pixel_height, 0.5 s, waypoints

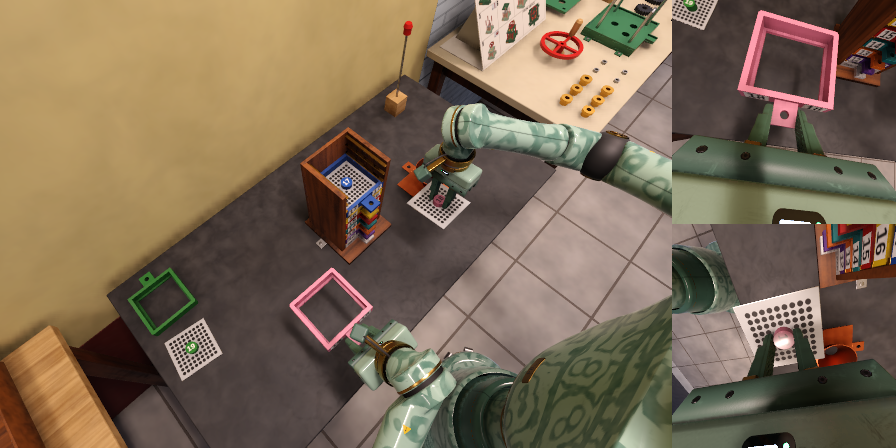R 232 692 434, 1 99 -11, -70 8 71, 26. L 37 723 131, -39 81 44, 74 -1 67, 31. Base. Camera 895, -1 88 47, 100 1 0

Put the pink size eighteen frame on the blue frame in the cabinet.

R404202271494500501487 L391281229501499502485 B500500500
